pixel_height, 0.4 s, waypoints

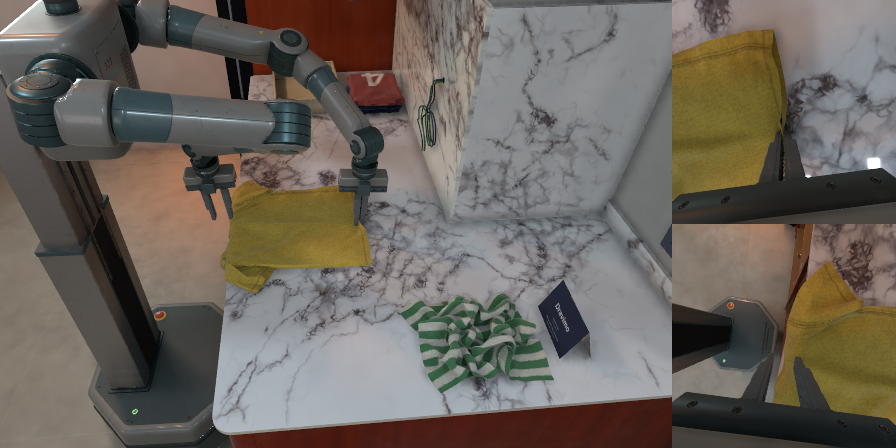R -331 923 1090, 5 99 11, 100 -5 6, 36. L 60 945 1084, -5 100 -1, 100 5 6, 3. Base. Camera 959, 0 66 75, 100 1 0

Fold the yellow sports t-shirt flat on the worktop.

R219204075 L358220013500500500501 B500500500
